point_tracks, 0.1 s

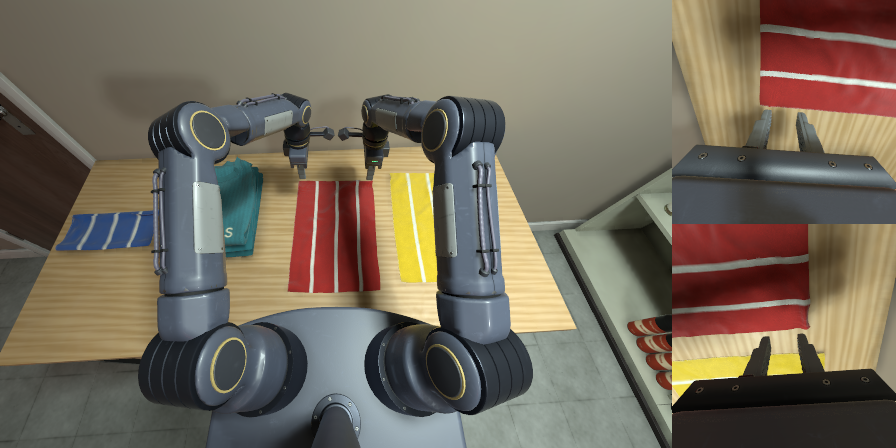R 106 -168 871, 0 50 87, 1 -87 50, 34. L -106 -170 873, 0 50 87, 0 87 -50, 32. Base. Head 0 60. Camera 1591, 0 -49 -87
0: (373.0, 141.6, 0.767)
1: (368.9, 176.8, 0.857)
2: (368.0, 163.6, 0.884)
10: (297.5, 140.9, 0.769)
11: (301.3, 175.9, 0.860)
12: (302.3, 163.3, 0.886)
base: (0.000, 0.000, 0.000)
head: (-0.002, 1.052)

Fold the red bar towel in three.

0: (371.5, 145.0, 0.800)
1: (367.7, 178.5, 0.891)
2: (366.9, 165.6, 0.917)
10: (299.0, 144.0, 0.802)
11: (302.4, 177.2, 0.894)
12: (303.5, 164.9, 0.919)
head: (0.000, 1.052)
